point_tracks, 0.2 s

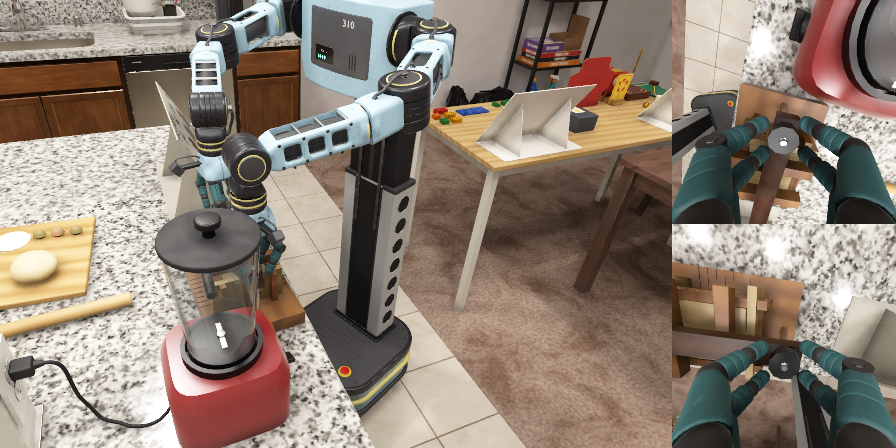R -255 -39 1052, -4 82 57, -57 -49 66, 31, tips 19 -23 131, 19 24 131, -19 24 131, -19 -24 131. L -152 80 883, -5 83 56, -76 33 -56, 30, tips 19 23 131, 19 -23 131, -19 -24 131, -19 23 131. Base. Camera 729, 5 -83 -56
0: (212.7, 155.6, 0.984)
1: (223.1, 210.6, 1.036)
2: (213.5, 199.7, 1.069)
3: (0.019, -0.023, 0.131)
4: (0.019, 0.024, 0.131)
5: (-0.019, 0.024, 0.131)
6: (-0.019, -0.024, 0.131)
10: (248.5, 211.7, 0.816)
11: (240.0, 272.1, 0.869)
12: (263.5, 261.5, 0.897)
13: (0.019, 0.023, 0.131)
14: (0.019, -0.023, 0.131)
15: (-0.019, -0.024, 0.131)
16: (-0.019, 0.023, 0.131)
base: (0.000, 0.000, 0.000)

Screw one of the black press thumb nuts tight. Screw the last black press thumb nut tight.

0: (212.2, 150.7, 0.978)
1: (222.6, 206.2, 1.030)
2: (213.0, 195.6, 1.063)
3: (0.018, -0.024, 0.131)
10: (248.4, 206.5, 0.810)
11: (239.9, 267.6, 0.863)
12: (263.5, 257.1, 0.891)
14: (0.019, -0.024, 0.131)
15: (-0.019, -0.024, 0.132)
